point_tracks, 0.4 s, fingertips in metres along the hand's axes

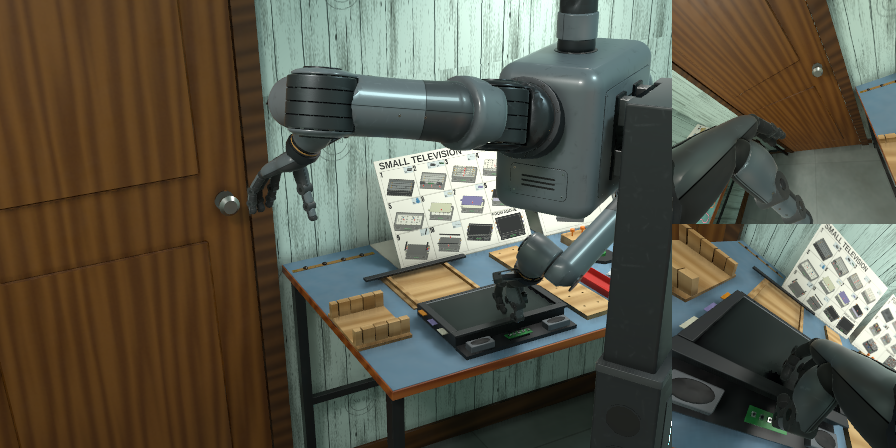R 393 208 1827, 8 93 35, -20 -33 92, 9, tips 17 29 108, 26 64 109, 6 44 73, -13 41 65. L -93 -30 1577, 5 92 38, 81 19 -56, 96, tips 17 13 122, 29 -106 123, 6 -107 125, -18 -107 121. Base. Camera 968, -5 -92 -39
0: (509.3, 266.8, 1.784)
1: (512.2, 318.2, 1.814)
2: (507.1, 312.6, 1.840)
3 thumb: (0.017, 0.029, 0.108)
4 index: (0.026, 0.064, 0.109)
5 middle: (0.006, 0.044, 0.073)
6 ring: (-0.013, 0.041, 0.065)
10: (282.6, 148.6, 1.531)
11: (310.5, 213.2, 1.545)
12: (264.3, 202.4, 1.610)
13 thumb: (0.017, 0.013, 0.122)
14 index: (0.029, -0.106, 0.123)
15 middle: (0.006, -0.107, 0.125)
16 ring: (-0.018, -0.107, 0.121)
base: (0.000, 0.000, 0.000)

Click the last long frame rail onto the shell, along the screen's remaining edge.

0: (487.6, 244.8, 1.838)
1: (490.5, 294.9, 1.869)
2: (485.8, 289.7, 1.895)
3 thumb: (0.016, 0.029, 0.108)
5 middle: (0.006, 0.044, 0.075)
6 ring: (-0.013, 0.041, 0.066)
10: (282.6, 148.6, 1.531)
11: (310.5, 213.3, 1.545)
12: (264.3, 202.4, 1.610)
